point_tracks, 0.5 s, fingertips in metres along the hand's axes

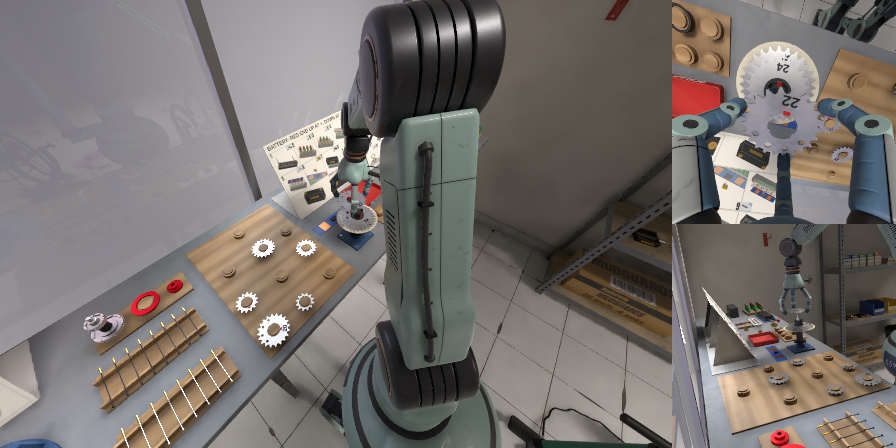R 49 -79 733, -1 67 74, -84 40 -37, 89, tips 0 -55 147, 45 25 147, -45 25 147. Base. Camera 673, 0 -67 -74
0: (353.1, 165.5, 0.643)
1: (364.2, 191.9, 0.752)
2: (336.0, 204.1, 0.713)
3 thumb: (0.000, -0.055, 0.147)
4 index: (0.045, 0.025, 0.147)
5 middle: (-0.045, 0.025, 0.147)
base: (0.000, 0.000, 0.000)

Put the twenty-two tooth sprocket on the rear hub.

0: (360.3, 176.6, 0.670)
1: (368.6, 201.2, 0.777)
2: (345.5, 212.0, 0.743)
3 thumb: (0.000, -0.052, 0.147)
4 index: (0.040, 0.023, 0.146)
5 middle: (-0.040, 0.023, 0.147)
